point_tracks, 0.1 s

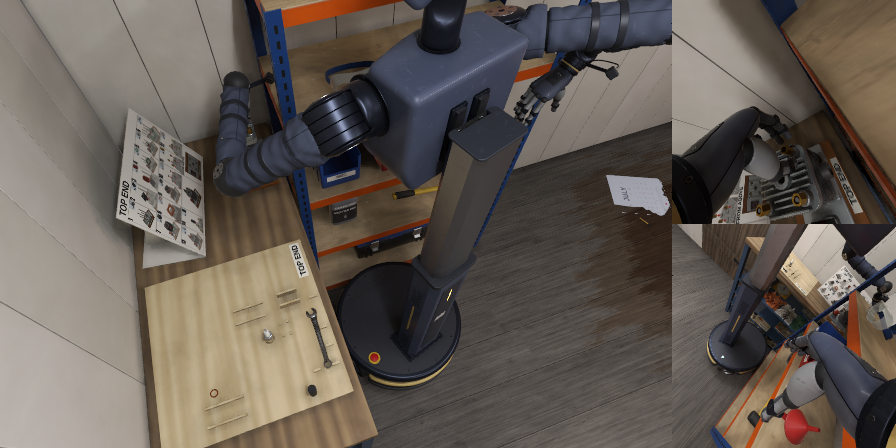R 602 -322 1259, 4 55 83, -88 41 -24, 96, tips 15 -12 123, 21 106 124, 4 106 125, -13 107 122, -28 104 102. L -295 -357 1384, 4 55 83, 42 75 -51, 29, tips 15 -24 124, 24 -69 126, 6 -68 125, -10 -40 65, -22 -39 59. Base. Camera 1135, -4 -55 -83
0: (554.2, 80.5, 1.159)
1: (553.1, 107.5, 1.273)
2: (523.1, 121.2, 1.245)
3: (0.015, -0.012, 0.123)
4: (0.021, 0.106, 0.124)
5: (0.004, 0.106, 0.125)
6: (-0.013, 0.107, 0.122)
7: (-0.028, 0.104, 0.102)
10: (235.6, 82.9, 1.284)
11: (246.6, 118.0, 1.371)
12: (241.9, 108.7, 1.396)
13: (0.015, -0.024, 0.124)
14: (0.024, -0.069, 0.126)
15: (0.006, -0.068, 0.125)
16: (-0.010, -0.040, 0.065)
17: (-0.022, -0.039, 0.059)
base: (0.000, 0.000, 0.000)

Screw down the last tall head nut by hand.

0: (554.2, 80.4, 1.159)
1: (553.1, 107.4, 1.273)
2: (523.1, 121.1, 1.245)
10: (235.7, 82.9, 1.284)
11: (248.1, 117.3, 1.373)
12: (239.9, 109.5, 1.395)
13: (0.015, -0.024, 0.125)
14: (0.024, -0.068, 0.126)
16: (-0.010, -0.041, 0.066)
17: (-0.021, -0.039, 0.059)
